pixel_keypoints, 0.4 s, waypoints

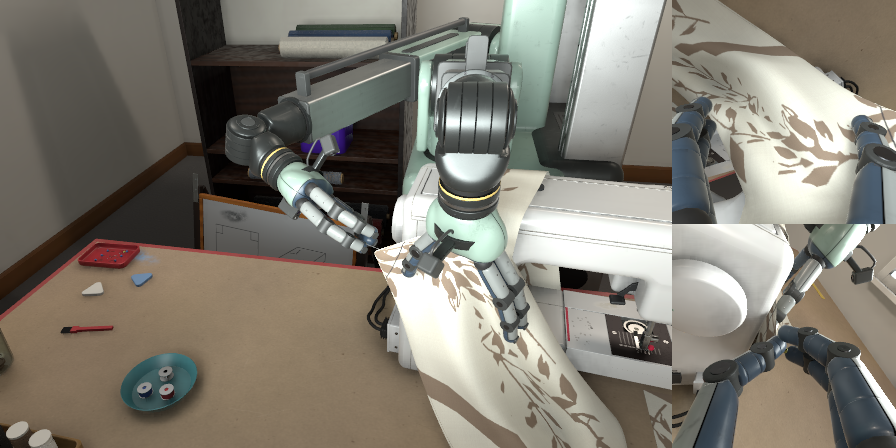R 37 17 653, 71 59 -39, -46 -4 -89, 0, tips 0 -7 146, 12 3 146, -12 8 147. L 150 86 600, 11 74 67, -74 -39 55, 126, tips 0 75 146, 12 -74 147, -12 -74 147. Camera 573, -4 -87 -50

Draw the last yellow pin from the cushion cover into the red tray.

R463439501528514504520514498t500504498i500498499m500496498 L627493503573562503676647502t500501499
